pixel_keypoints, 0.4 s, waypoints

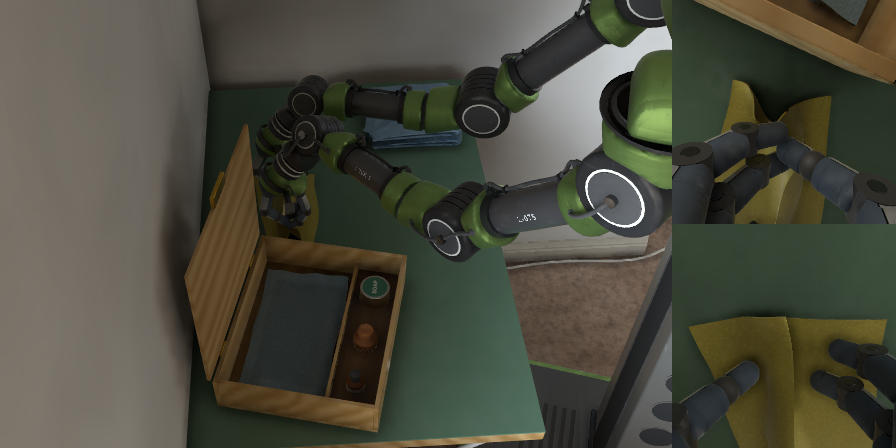R -118 -93 1864, 2 67 75, 99 -9 5, 42, tips 0 -26 146, 12 39 147, -12 26 147. L -99 -7 1737, 2 66 75, -99 10 -6, 0, tips 0 4 141, 12 -6 143, -12 0 147. Base. Camera 1349, -1 -66 -75

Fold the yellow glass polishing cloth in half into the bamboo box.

R441374501437436501453435500t500516495i500481497m500489497 L446431500t500493496i500501500m500512493 B500500500
